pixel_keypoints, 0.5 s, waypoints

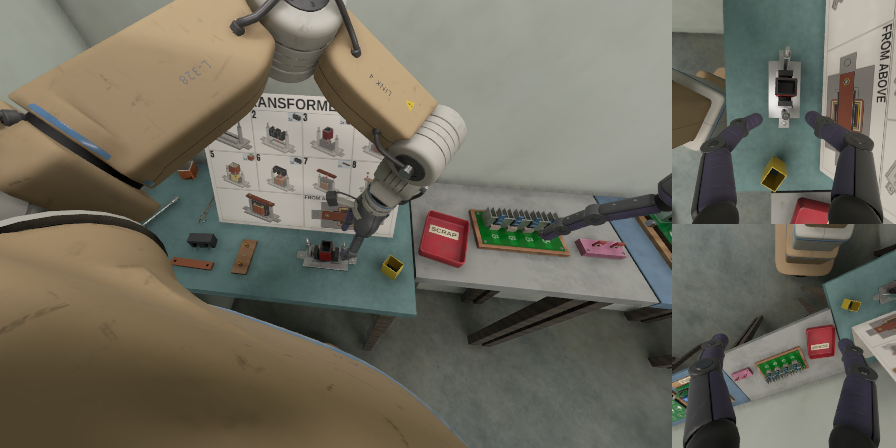R 339 43 301, 0 58 82, -83 -45 32, 126, tips 0 -74 146, 0 74 147. L 20 34 568, -34 48 81, 6 -85 53, 50, tips 0 33 146, 0 -33 147. Base. Head 34 55. Camera 1498, 0 -58 -82

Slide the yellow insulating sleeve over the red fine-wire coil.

R889450500 L560494517535523508552559519t500500500i500500500 B500500500 E500500
